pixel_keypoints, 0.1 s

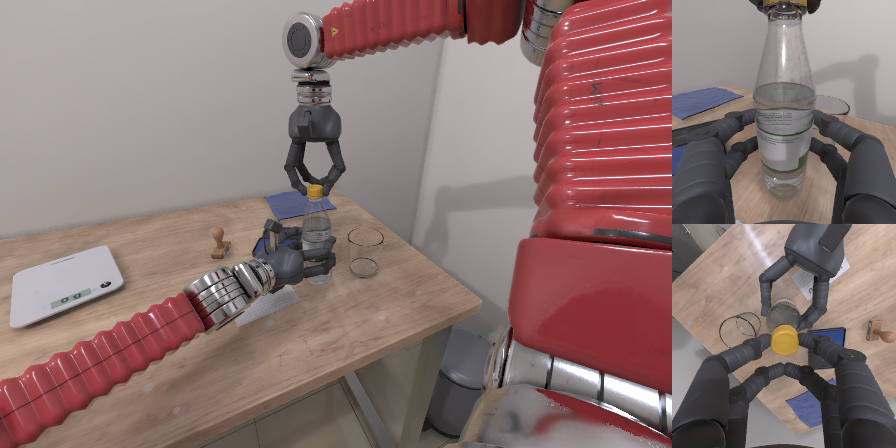R -38 -76 537, -1 88 48, -99 -6 10, 25, tips 19 -19 146, 18 21 147, -18 5 142, -18 -5 142. L -41 42 575, 55 -28 79, 83 26 -49, 53, tips 18 35 146, 18 -34 146, -18 -34 146, -18 35 146. Camera 404, 0 -88 -48

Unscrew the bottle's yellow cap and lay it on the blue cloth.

R478346501487442502473441500t500524489i500465483m500482490r500518490 L439562500491534507469521494t500486497i500521495m500521495r500477495
